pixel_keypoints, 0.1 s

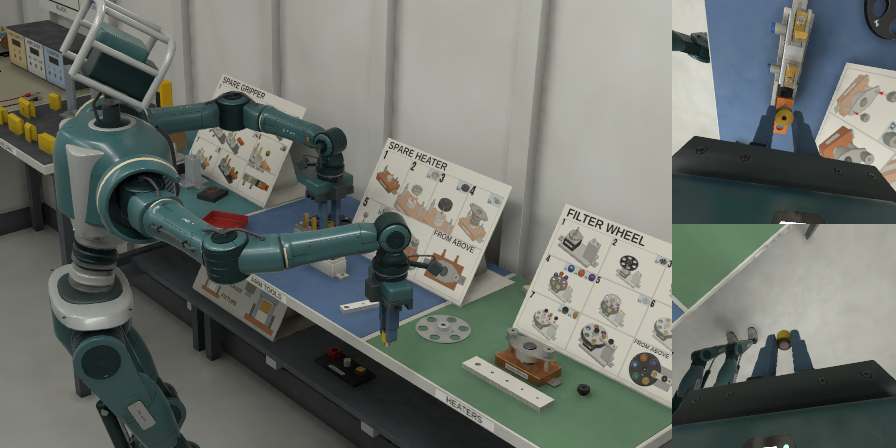R 100 204 2005, -1 91 42, 34 40 -85, 20. L -16 -2 2562, -2 91 42, 80 -24 55, 23. Base. Camera 1193, 1 -91 -42

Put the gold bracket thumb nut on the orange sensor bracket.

R553575500549654496553662504 L493430500496497498489499503 B500500500
